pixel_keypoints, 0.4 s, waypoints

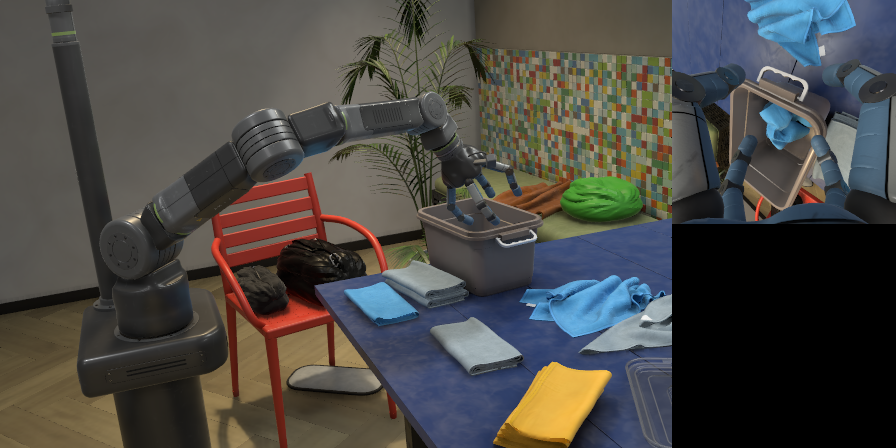R 326 -40 1598, 62 71 34, -78 50 38, 99, tips 0 -58 147, 57 0 147, 0 58 147, -57 0 147. Camera 1400, -10 -96 -27

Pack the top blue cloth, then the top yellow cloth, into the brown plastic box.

R639439405702487400646540392t500500500i500500500m500500500r500500500
